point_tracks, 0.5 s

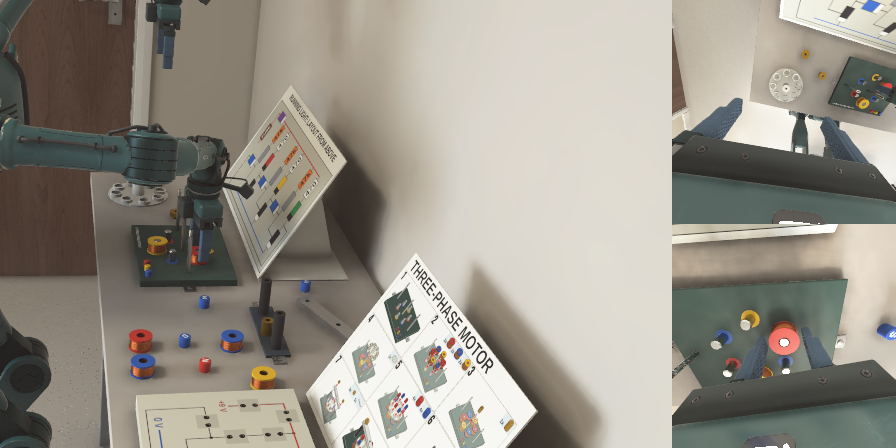R -276 51 1904, -13 91 40, 42 42 -81, 48. L -383 -376 2106, -13 90 40, 27 43 -86, 110. Base. Camera 896, 13 -90 -41
0: (202.9, 193.8, 1.855)
1: (193.3, 241.0, 1.931)
2: (203.6, 256.0, 1.876)
10: (166.7, 1.1, 2.058)
11: (166.9, 62.9, 2.050)
12: (160.4, 47.1, 2.162)
base: (0.000, 0.000, 0.000)

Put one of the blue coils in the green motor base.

0: (203.5, 185.5, 1.848)
1: (194.1, 233.3, 1.924)
2: (204.0, 247.9, 1.869)
